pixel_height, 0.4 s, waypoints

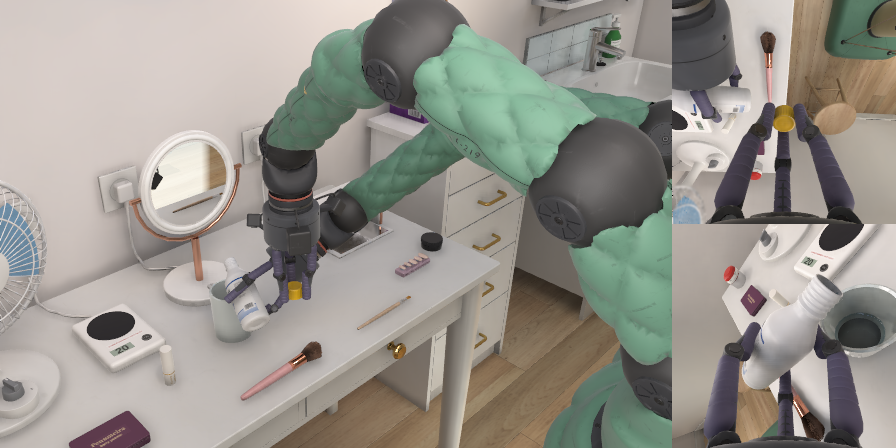R -163 671 932, -75 53 -39, -39 11 91, 60. L -64 590 858, 0 100 -1, 96 0 -27, 26. Camera 787, 0 48 87, 100 0 0

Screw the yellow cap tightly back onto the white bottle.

R250291119533494522494 L293288197500500500493
